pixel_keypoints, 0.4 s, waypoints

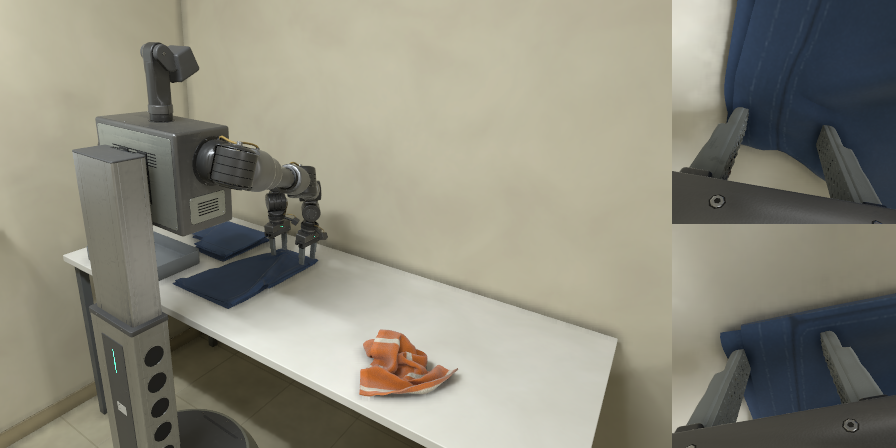R -115 138 1918, -9 91 39, -56 28 -78, 60. L -236 106 1995, 2 94 33, -56 28 -78, 58. Base. Camera 850, 4 -93 -36

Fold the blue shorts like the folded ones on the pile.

R472512500 L441498500 B500500500
